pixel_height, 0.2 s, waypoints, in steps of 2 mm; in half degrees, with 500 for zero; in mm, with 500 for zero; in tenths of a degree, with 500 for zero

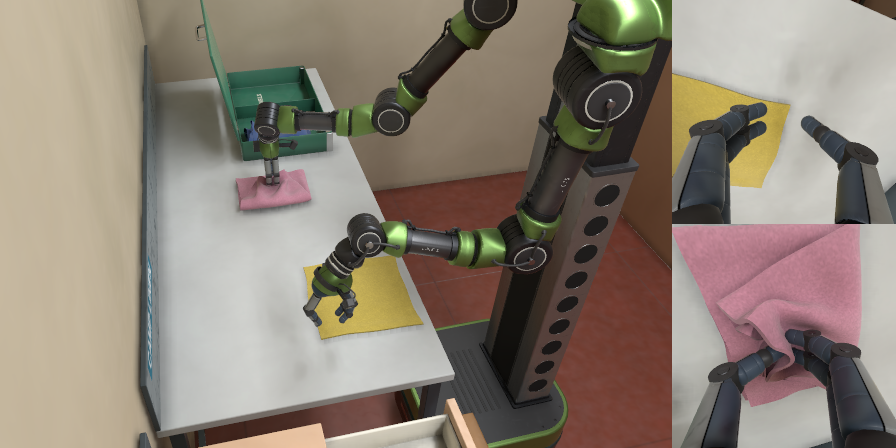R -187 1117 1524, 3 99 -17, 19 -17 -97, 0, tips 0 -5 141, 12 9 144, -12 9 144. L -7 1065 931, -5 100 -2, -92 -5 -40, 37, tips 0 28 146, 12 -27 147, -12 -27 147. Base. Camera 1953, 0 65 76, 100 -1 0

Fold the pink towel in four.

R271175429501500500500t500519488i500482491m500481490 L329316444500500500499t500500500i500500500m500500500 B500500500
